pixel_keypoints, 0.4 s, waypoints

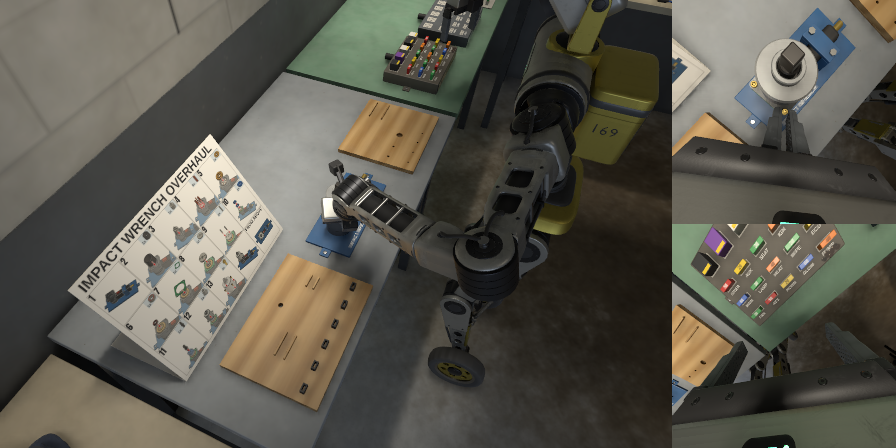R 376 -594 1383, 0 62 79, 81 -46 36, 110. L 21 -12 1040, -4 20 98, 99 -8 6, 8. Base. Camera 911, 0 -62 -79

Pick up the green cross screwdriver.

R629153500 L512471498517489499499490498 B500500500
